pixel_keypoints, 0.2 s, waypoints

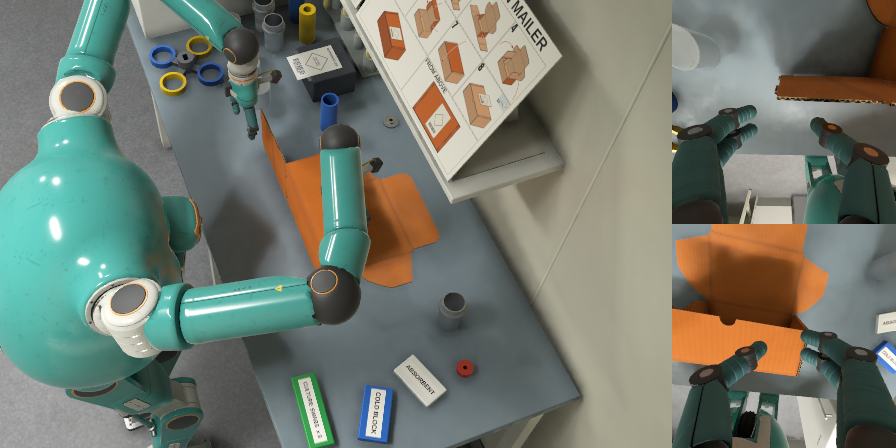R 21 -18 1748, 6 52 85, 55 69 -46, 37, tips 0 -27 145, 12 26 147, -12 26 147. L -198 -228 1953, -4 53 85, 34 80 -49, 59, tips 0 38 145, 12 -38 146, -12 -38 146. Base. Camera 1662, 4 -53 -85

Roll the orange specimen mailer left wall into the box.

R488434508485470508500499508t500499500i500500500m500500500 L408291500415367499405323501t500500500i500501500m500500500 B500500500
